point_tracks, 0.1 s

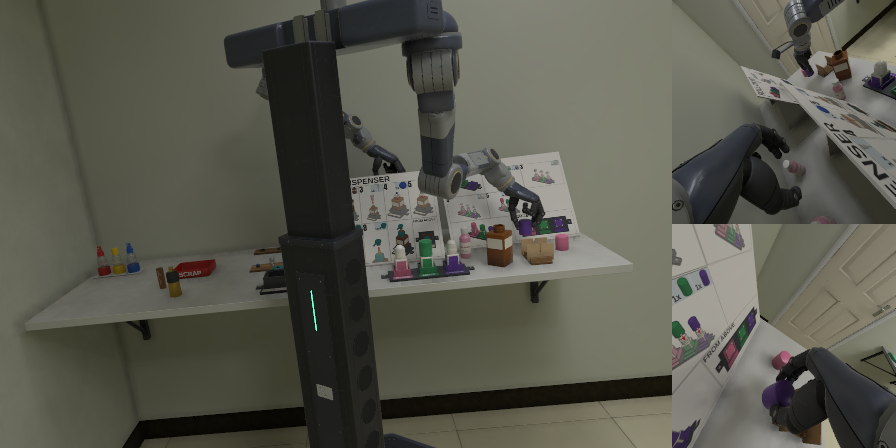R 585 -3 1582, 11 96 24, 99 -8 -15, 30, tips 15 23 124, 24 67 126, 6 68 125, -10 42 56, -22 42 51. L 185 -146 1796, 12 96 25, -99 9 13, 50, tips 16 -14 124, 24 -79 125, 6 -79 125, -10 -40 66, -21 -39 60. Base. Camera 532, -12 -96 -24
0: (523.5, 183.8, 1.553)
1: (516.1, 222.6, 1.586)
2: (532.8, 221.4, 1.578)
3: (0.015, 0.023, 0.124)
4: (0.024, 0.067, 0.126)
5: (0.006, 0.068, 0.125)
6: (-0.010, 0.042, 0.056)
7: (-0.022, 0.042, 0.051)
10: (384.6, 147.2, 1.767)
11: (378.0, 182.4, 1.801)
12: (397.9, 180.3, 1.792)
13: (0.016, -0.014, 0.124)
14: (0.024, -0.079, 0.125)
15: (0.006, -0.079, 0.125)
16: (-0.010, -0.040, 0.066)
17: (-0.021, -0.039, 0.060)
base: (0.000, 0.000, 0.000)

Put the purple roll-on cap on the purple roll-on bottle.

0: (514.3, 176.1, 1.540)
1: (510.1, 215.6, 1.566)
2: (520.9, 214.0, 1.570)
3: (0.017, 0.045, 0.118)
4: (0.022, 0.056, 0.122)
5: (0.006, 0.059, 0.122)
6: (-0.010, 0.043, 0.056)
7: (-0.021, 0.042, 0.051)
10: (384.5, 147.2, 1.766)
11: (377.9, 182.3, 1.801)
12: (397.9, 180.3, 1.791)
14: (0.024, -0.080, 0.125)
17: (-0.021, -0.039, 0.059)
